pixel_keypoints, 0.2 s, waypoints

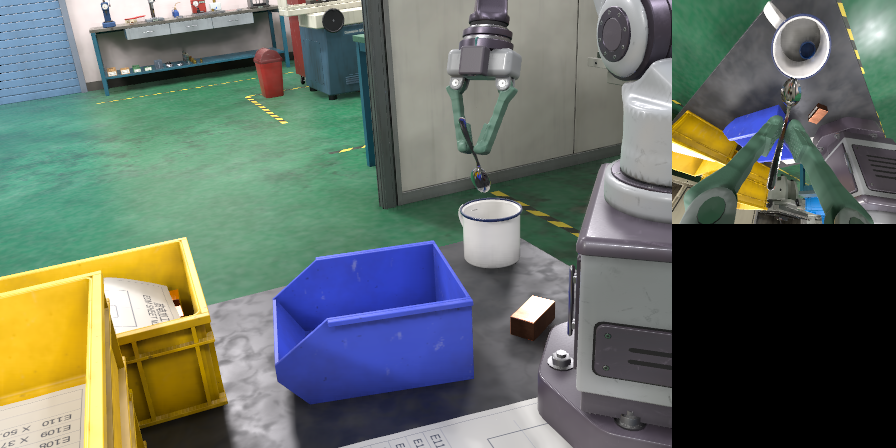R 185 -106 852, -10 99 10, 83 13 -54, 5. Camera 1208, -11 -92 -37

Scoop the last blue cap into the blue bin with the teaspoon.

R660251538643381526657382531
